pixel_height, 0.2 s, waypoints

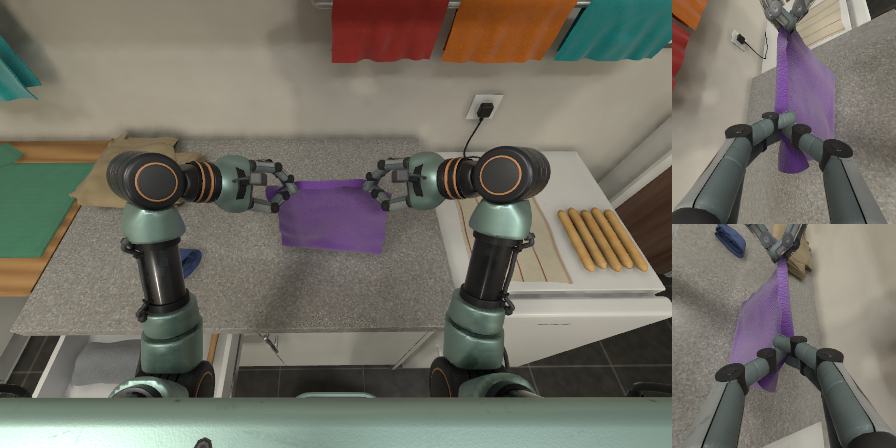R 68 423 368, -65 61 46, -1 -60 80, 0, tips 0 -5 145, 12 -4 144, -12 7 146. L -90 427 368, 63 61 47, 0 61 -79, 0, tips 0 5 145, 12 5 143, -12 -8 146. Base. Head 0 56. Camera 829, 0 83 56, 100 0 0

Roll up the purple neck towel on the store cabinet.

R372178414500501499501t500528481i500484490m500475487 L287181408500499501500t500485492i500503498m500513495 B500500500
